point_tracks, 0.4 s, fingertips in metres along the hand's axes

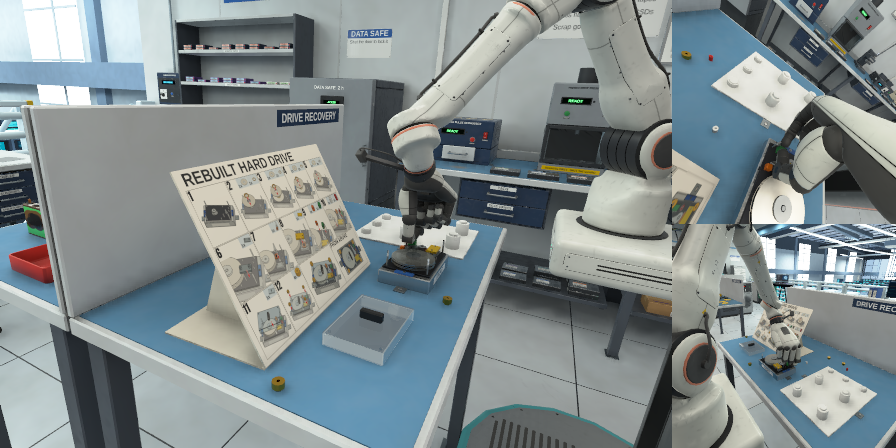R 183 43 944, -5 96 29, 51 -22 83, 0, tips 24 52 155, 26 79 157, 9 64 89, -15 61 80, -32 59 73. Base. Camera 369, 4 -95 -31
0: (418.1, 191.3, 0.910)
1: (411.1, 242.4, 0.936)
2: (414.1, 240.2, 0.953)
3 thumb: (0.024, 0.052, 0.155)
4 index: (0.026, 0.079, 0.157)
5 middle: (0.009, 0.064, 0.089)
6 ring: (-0.015, 0.061, 0.080)
7 little: (-0.032, 0.059, 0.073)
base: (0.000, 0.000, 0.000)

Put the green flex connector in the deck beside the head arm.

0: (417.9, 193.4, 0.912)
1: (411.0, 244.3, 0.938)
2: (414.0, 242.1, 0.954)
3 thumb: (0.026, 0.064, 0.149)
4 index: (0.028, 0.068, 0.151)
6 ring: (-0.014, 0.061, 0.080)
7 little: (-0.031, 0.059, 0.072)
